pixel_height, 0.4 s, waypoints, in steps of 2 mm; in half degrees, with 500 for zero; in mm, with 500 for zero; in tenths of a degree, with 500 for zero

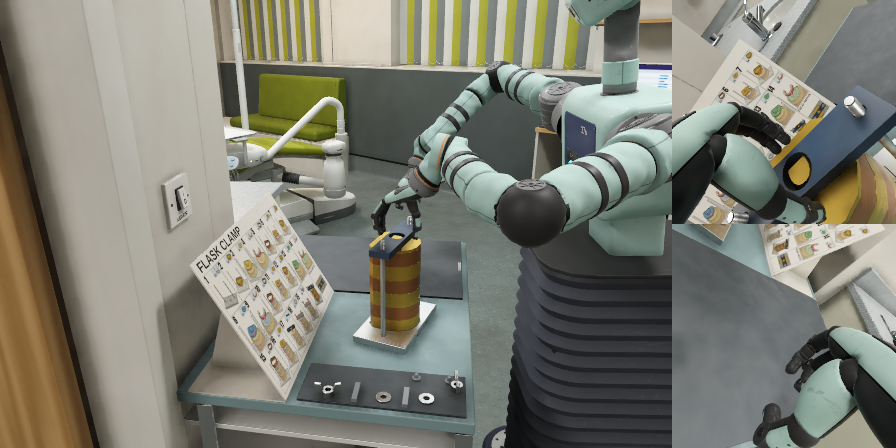R 192 516 1486, 0 100 0, -82 0 -57, 21, tips 13 16 91, 14 63 91, 6 36 63. L 113 408 1035, -5 100 1, 88 5 -46, 60, tips 13 0 104, 18 -73 106, 3 -73 106. Base. Camera 1396, -1 35 94, 100 4 0

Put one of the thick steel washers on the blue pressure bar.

R406207440500502500501t500499499i500500500m500500499 L396221504501501501495t500496500i500500500m500500500 B500499500
